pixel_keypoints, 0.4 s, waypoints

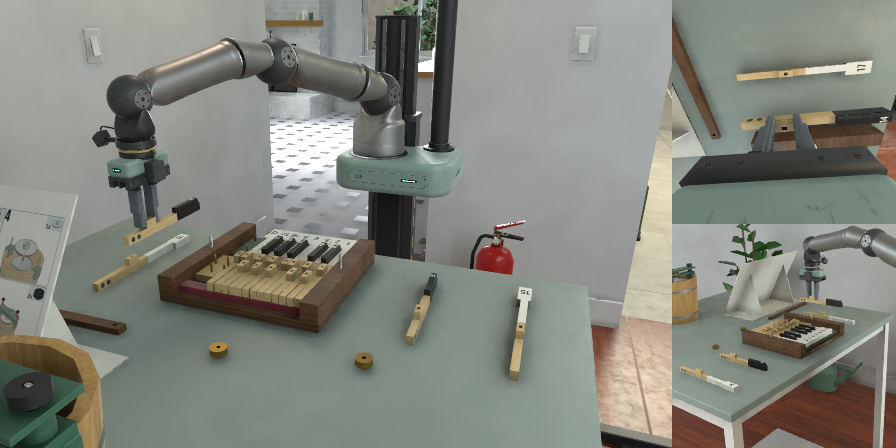R -357 -11 1027, 0 94 35, 37 -33 87, 25. Base. Camera 464, 0 -94 -34

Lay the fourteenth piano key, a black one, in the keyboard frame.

R303397500305494505317485495 B500596500
